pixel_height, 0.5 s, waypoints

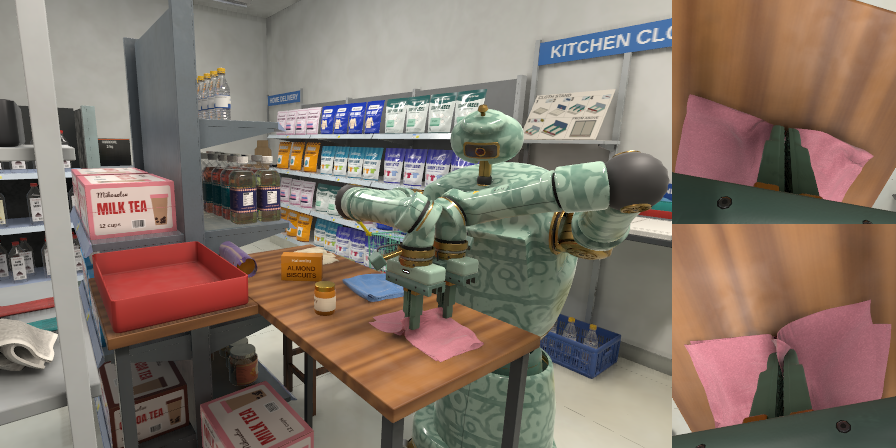R 154 342 736, 0 100 -1, -59 0 81, 3. L 232 342 789, 0 100 -1, 58 -1 -81, 3. Base. Camera 374, 0 20 98, 100 -2 0

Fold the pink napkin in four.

R411315044500500500497 L444304044500500500499 B500500500
